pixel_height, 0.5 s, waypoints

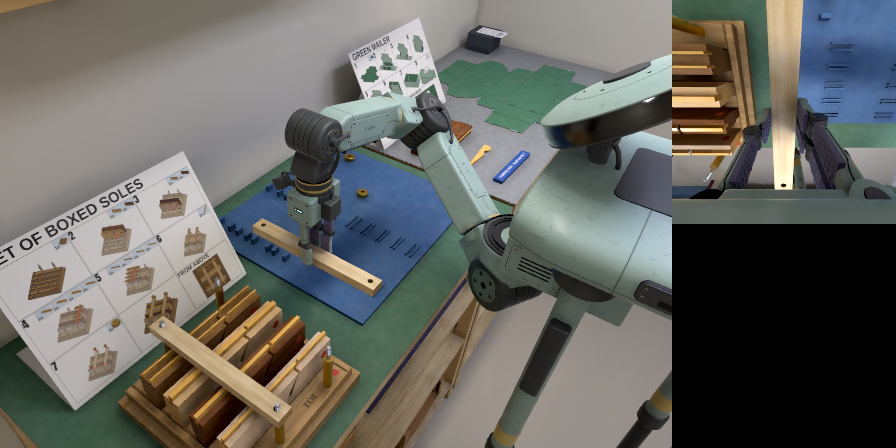R -21 653 709, 1 100 1, 58 -1 81, 29. Base. Camera 831, 2 64 77, 100 -3 0

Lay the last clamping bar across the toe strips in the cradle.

R269289198500501501489 B500500500
